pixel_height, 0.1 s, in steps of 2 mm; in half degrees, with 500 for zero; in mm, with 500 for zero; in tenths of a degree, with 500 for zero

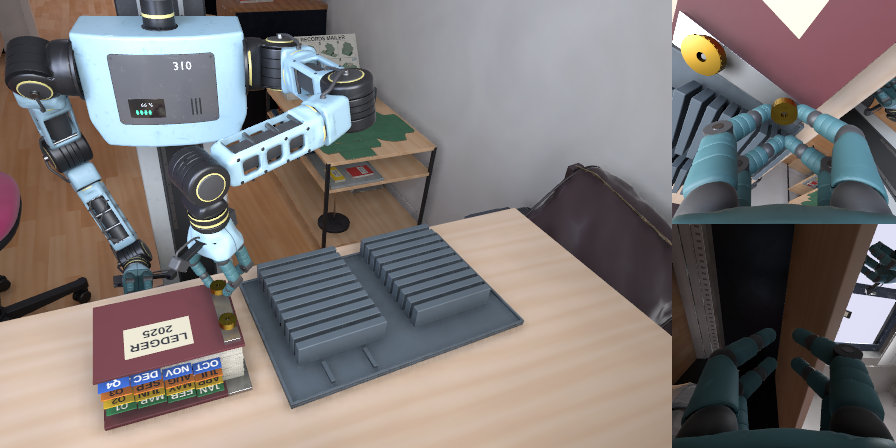R -386 816 772, 38 -13 -91, 8 -98 18, 16, tips 19 -16 131, 19 17 131, -19 16 131, -19 -16 131. L -155 582 623, 7 99 12, -87 0 48, 20, tips 19 18 130, 19 -18 131, -19 -5 128, -19 7 128. Base. Camera 1438, 4 59 81, 100 -6 0

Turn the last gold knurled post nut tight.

R140304311500500500501t500500500i500500500m500500500r500500500 L224277428500510500485t500488496i500520491m500509496r500491496 B500500500
